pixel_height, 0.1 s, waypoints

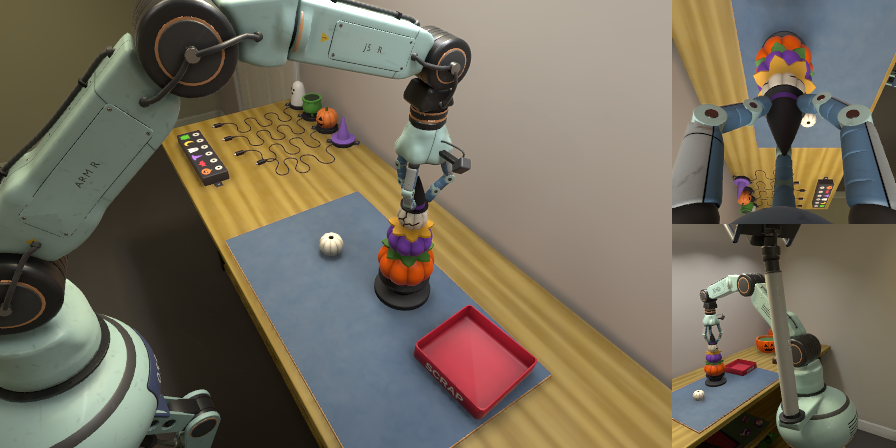R 145 470 613, 0 100 0, -100 0 -1, 30, tips 0 -22 146, 21 11 147, -21 12 146. Base. Camera 746, 0 66 75, 100 1 0

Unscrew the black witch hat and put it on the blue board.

R415193277500479500486t500514493i480490490m519490491 B500500500
